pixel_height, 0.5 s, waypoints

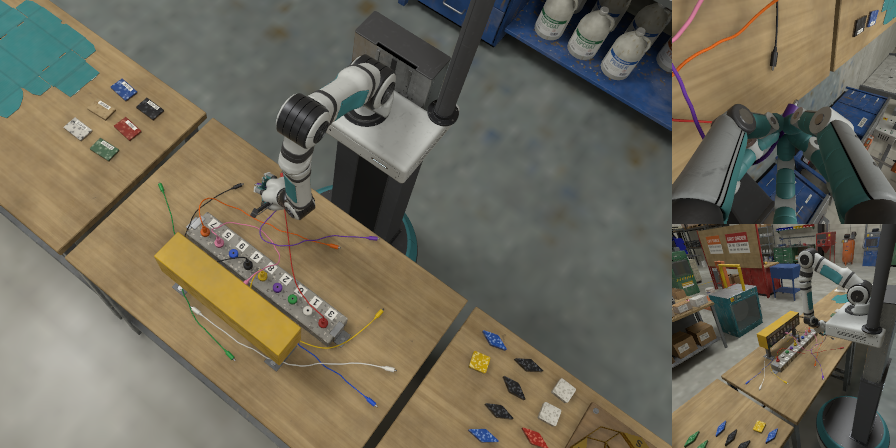R -119 1803 967, -44 69 58, 36 -46 81, 8, tips 0 -12 145, 9 -3 143, 7 9 144, -5 11 145, -11 -6 144. Base. Camera 1965, 5 90 42, 100 -6 0

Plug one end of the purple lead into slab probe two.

R267198174523436477492t500503498i495502497m497496498r503493496l505504497 B500500500
